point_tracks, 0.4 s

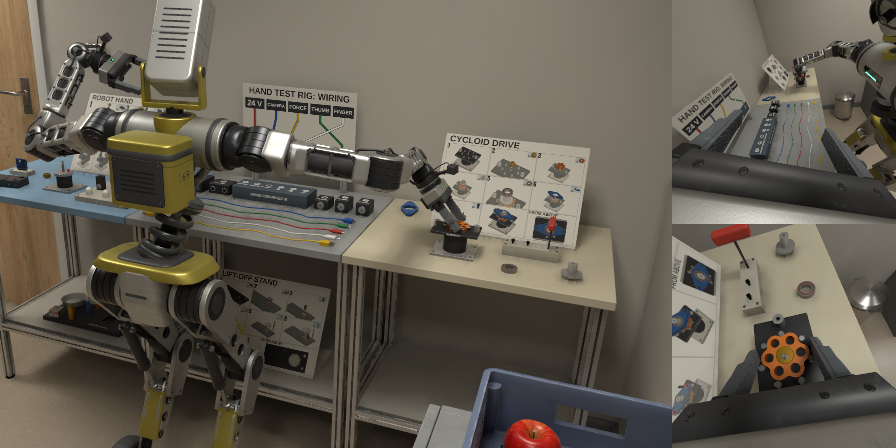R 334 -4 1814, 60 80 6, -34 32 -89, 71. L -561 -428 1959, 94 34 -2, -27 70 -67, 110. Base. Camera 704, 3 -94 -35
0: (431.5, 186.3, 1.807)
1: (460.0, 216.4, 1.854)
2: (454.2, 227.0, 1.774)
10: (107.1, 64.6, 1.962)
11: (134.7, 90.5, 1.916)
12: (154.9, 66.3, 2.002)
base: (0.000, 0.000, 0.000)

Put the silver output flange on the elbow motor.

0: (422.4, 172.5, 1.805)
1: (451.2, 203.0, 1.853)
2: (445.0, 213.0, 1.773)
10: (107.1, 64.6, 1.962)
11: (134.7, 90.5, 1.916)
12: (154.8, 66.3, 2.002)
